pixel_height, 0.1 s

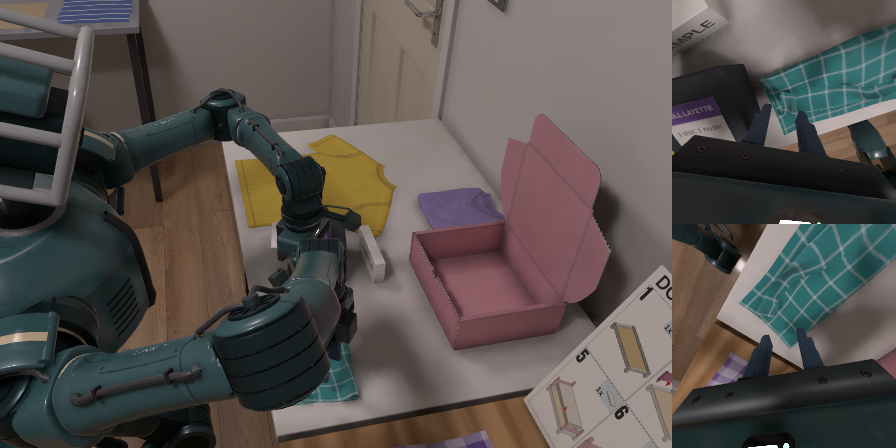R 12 766 635, 7 100 -1, 41 -2 91, 35. L -27 763 831, 6 100 0, -40 3 -92, 35. Base. Camera 830, 2 61 79, 100 -3 0

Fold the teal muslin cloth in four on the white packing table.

R330362066501514502498 L309274068501514502498
